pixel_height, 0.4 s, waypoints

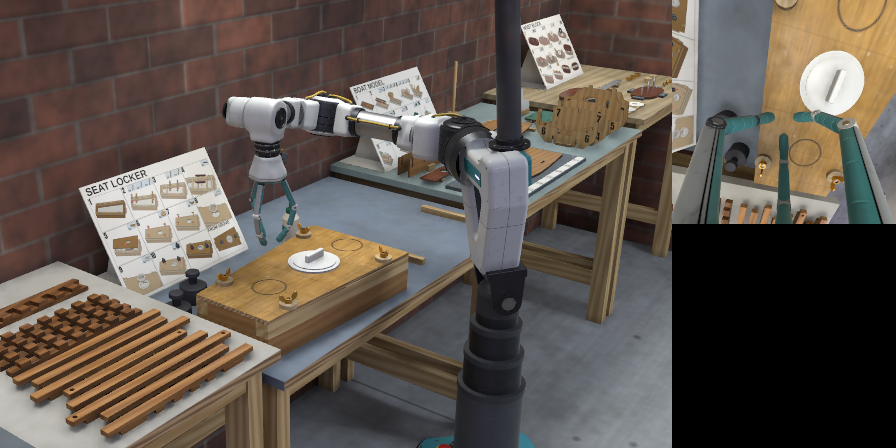R -148 800 1895, 0 100 0, 62 0 -78, 33, tips 0 -23 200, 20 12 200, -20 11 200. Base. Camera 971, 0 37 93, 100 -1 0

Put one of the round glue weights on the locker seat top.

R221245144500500500512t500493500i507503500m493504500 B500500500
